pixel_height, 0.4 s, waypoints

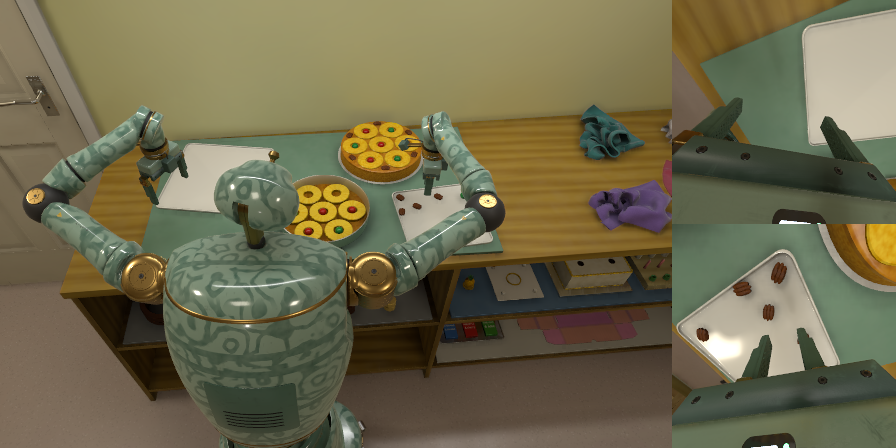R 256 992 1033, 0 100 -2, 14 2 99, 36. L -477 910 960, -1 100 0, 48 0 88, 110. Base. Camera 1078, -1 75 67, 100 2 0

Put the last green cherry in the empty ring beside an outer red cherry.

R463184070500500499500 L169186167500500500500 B500500500
